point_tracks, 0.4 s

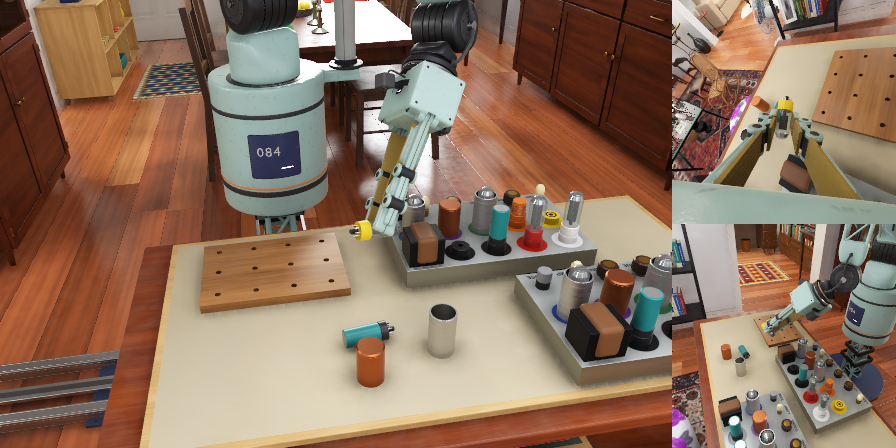R 71 -9 897, -32 93 -15, -36 3 93, 26. Base. Camera 617, -3 -86 -52
0: (403.7, 147.2, 0.915)
1: (387.0, 216.9, 0.876)
2: (374.2, 218.0, 0.919)
base: (0.000, 0.000, 0.000)

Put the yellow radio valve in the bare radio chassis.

0: (426.1, 135.2, 0.922)
1: (401.2, 198.9, 0.879)
2: (395.9, 204.1, 0.916)
